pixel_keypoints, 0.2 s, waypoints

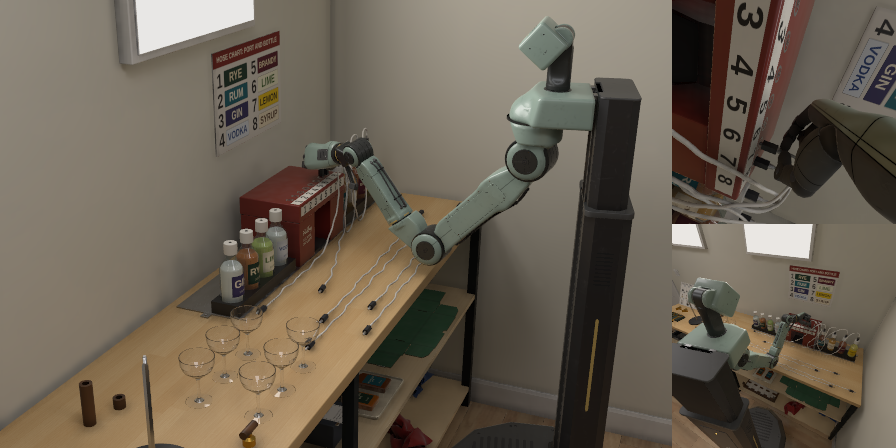R -48 -190 2899, 5 1 100, -100 -4 5, 0, tips 22 45 129, 26 65 131, 8 54 76, -14 51 68. Base. Camera 1125, 0 -93 -37

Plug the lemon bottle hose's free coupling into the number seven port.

R481412503488417503480417503t502508496i501492496m500500500r500500501 B500500500
